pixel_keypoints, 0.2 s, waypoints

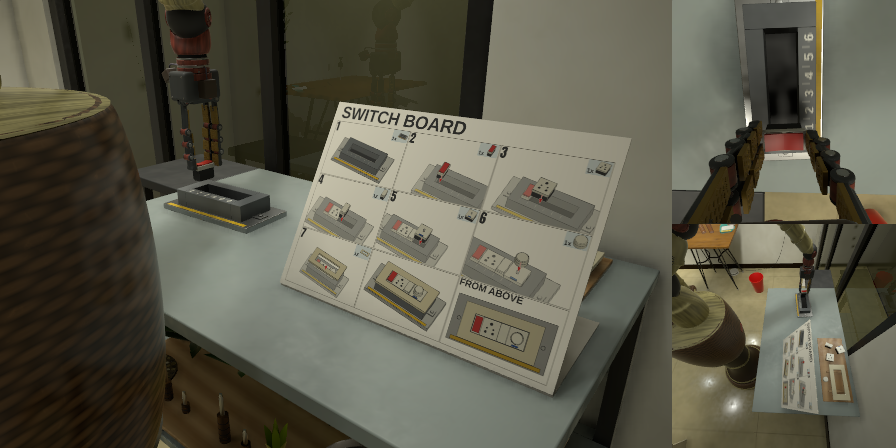R -283 -140 1125, 0 93 36, -58 30 -76, 45. Base. Camera 399, 0 -93 -37

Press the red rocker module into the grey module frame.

R362322503377403500357412507 B500500500
